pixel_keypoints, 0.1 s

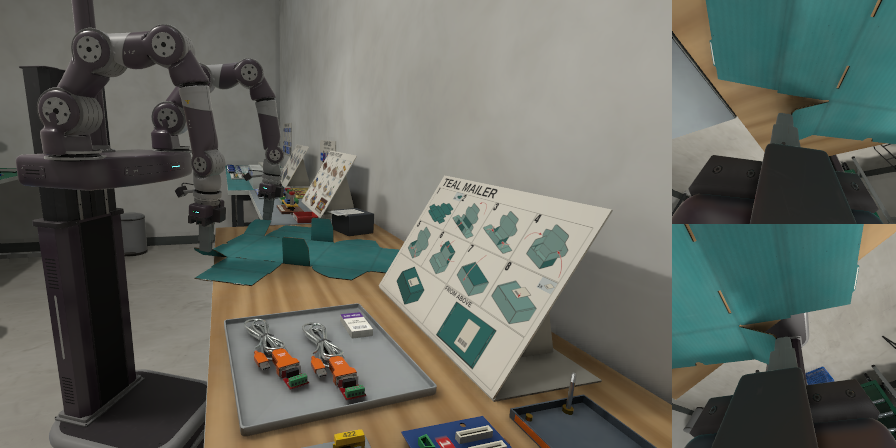R -345 59 1053, -13 94 30, -25 27 -93, 0. L -248 -27 1431, -15 97 20, -25 16 -96, 0. Base. Camera 355, 3 -97 -22

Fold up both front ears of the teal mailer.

R376452518377514519373517519 L432431479427481478429481479
